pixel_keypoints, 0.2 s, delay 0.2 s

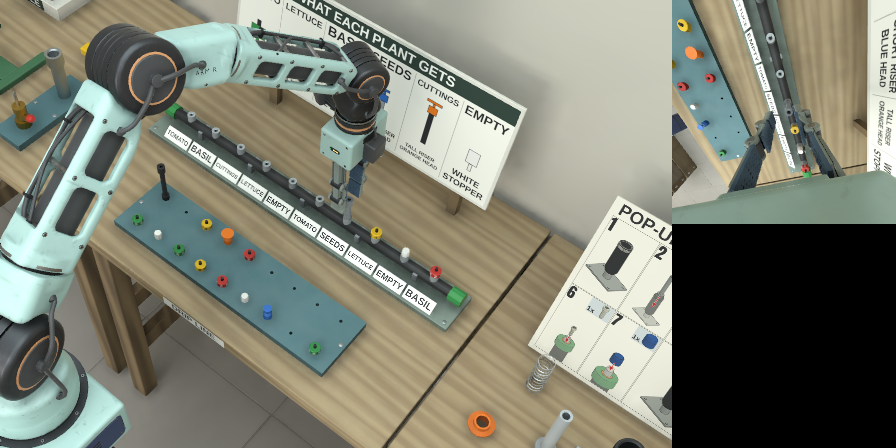R 19 -52 1470, -5 58 81, 61 -62 49, 34. Base. Camera 1290, 6 -58 -81

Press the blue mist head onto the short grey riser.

R478445468466528469486497470 B500500500
